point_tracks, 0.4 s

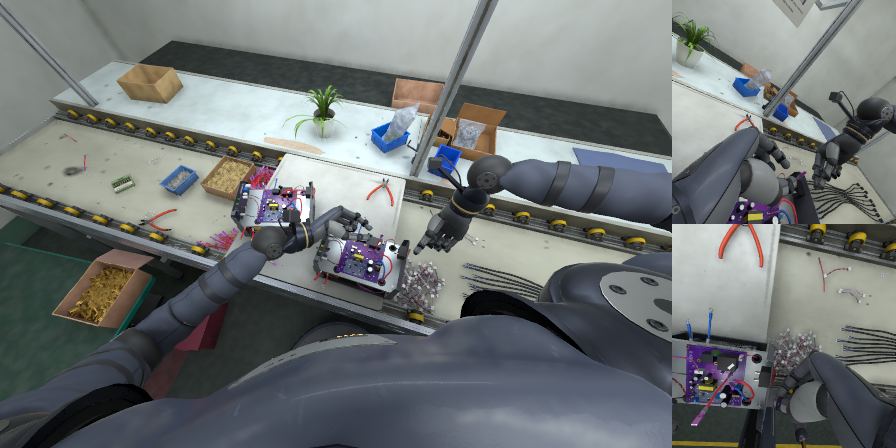R 204 64 554, -60 78 17, 42 13 90, 0, tips 15 40 125, 16 55 126, 6 44 75, -10 41 66, -21 39 60. L 71 19 539, 93 36 12, -24 80 -55, 4, tips 15 -33 125, 16 -61 126, 6 -44 74, -10 -40 66, -21 -39 59. Base. Head -13 60. Camera 730, 0 -51 -86
0: (451.1, 210.5, 0.534)
1: (417.2, 248.6, 0.545)
2: (417.9, 248.8, 0.563)
3: (0.015, 0.040, 0.125)
4: (0.016, 0.055, 0.126)
5: (0.006, 0.044, 0.075)
6: (-0.010, 0.041, 0.066)
7: (-0.021, 0.039, 0.060)
10: (318.0, 212.8, 0.525)
11: (363.9, 235.0, 0.532)
12: (365.5, 226.8, 0.545)
13: (0.015, -0.033, 0.125)
14: (0.016, -0.061, 0.126)
15: (0.006, -0.044, 0.074)
16: (-0.010, -0.040, 0.066)
17: (-0.021, -0.039, 0.059)
base: (0.000, 0.000, 0.000)
head: (-0.229, 1.041)

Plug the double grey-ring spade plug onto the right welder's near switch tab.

0: (447.3, 215.0, 0.543)
1: (414.0, 252.4, 0.554)
2: (414.8, 252.5, 0.572)
3: (0.017, 0.060, 0.118)
4: (0.020, 0.036, 0.119)
5: (0.006, 0.044, 0.072)
6: (-0.010, 0.041, 0.063)
7: (-0.020, 0.039, 0.057)
10: (328.5, 221.3, 0.536)
11: (375.2, 239.8, 0.538)
12: (376.0, 231.9, 0.552)
14: (0.016, -0.060, 0.126)
15: (0.006, -0.044, 0.075)
16: (-0.010, -0.040, 0.065)
